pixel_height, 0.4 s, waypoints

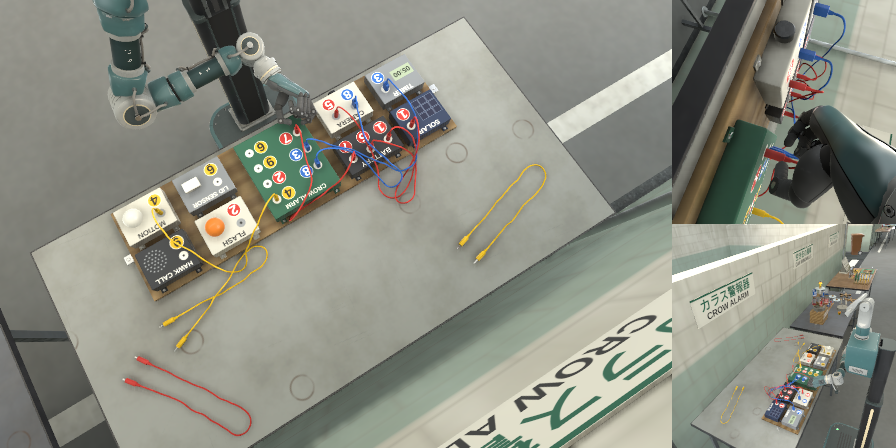R -104 1126 542, 3 45 -89, 100 -3 2, 11, tips 17 28 106, 18 66 108, 7 44 73, -10 40 62, -22 40 57. Base. Camera 1187, 0 97 24, 100 0 0

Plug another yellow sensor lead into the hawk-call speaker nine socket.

R291117116532494503499t500500500i500499500m500500500r500500503l500499501 B500500500
